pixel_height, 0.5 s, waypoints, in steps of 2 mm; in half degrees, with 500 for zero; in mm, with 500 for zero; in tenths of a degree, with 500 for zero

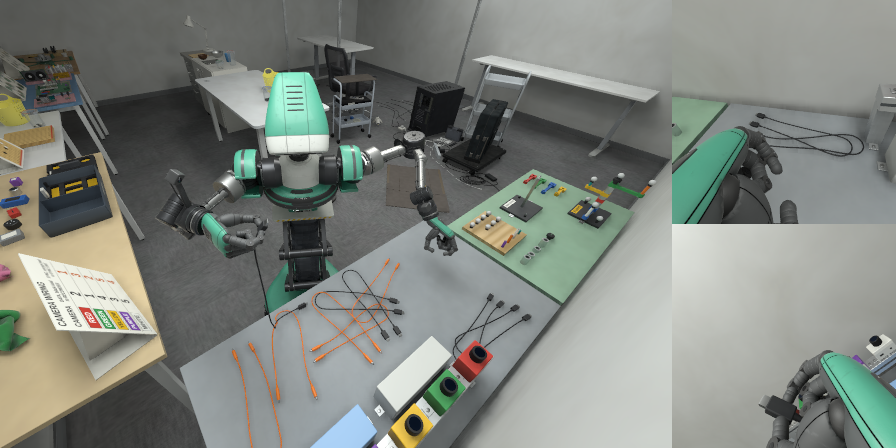R -140 419 436, 96 10 25, 25 1 -97, 6, tips 18 32 106, 18 61 108, 6 45 63, -10 43 56, -22 42 51. L 385 756 670, -15 87 -48, -95 1 32, 17, tips 17 -25 106, 17 -70 108, 6 -44 74, -10 -40 66, -21 -39 60. Base. Camera 1748, 2 68 74, 100 -2 0

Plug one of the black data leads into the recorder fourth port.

R254169737500520500494t501506497i501492496m500499501r500500500l501499501 L437254496500500500501t500501500i500501500m500501500r500500499l500500500 B500500501
